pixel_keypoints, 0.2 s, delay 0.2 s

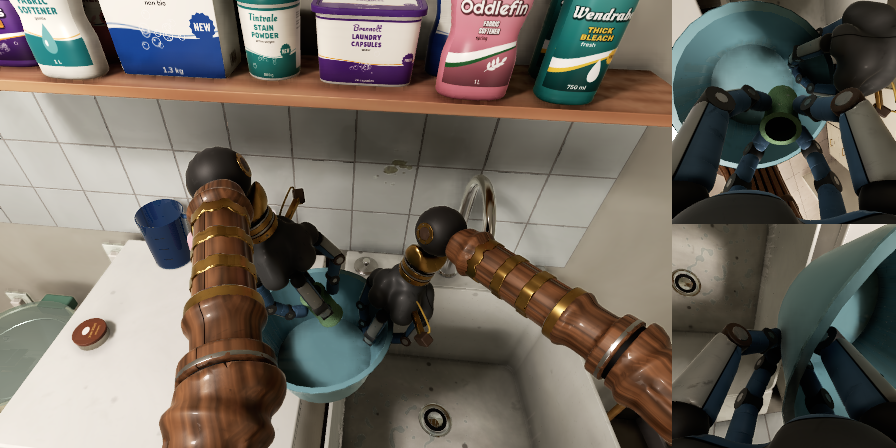R 79 224 784, -32 75 58, -77 -56 31, 4, tips 0 -12 177, 11 0 178, 0 11 178, -11 -1 178. L -33 128 678, 42 66 62, 81 -59 8, 43, tips 0 28 179, 33 0 179, 0 -34 178, -30 0 178. Camera 1740, 1 -75 -66

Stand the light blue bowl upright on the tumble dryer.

R515593529497652528491644525t503513493i468493475m493467474r530515477 L393531495441568521419590526t499491496i490500496m501515493r509499497
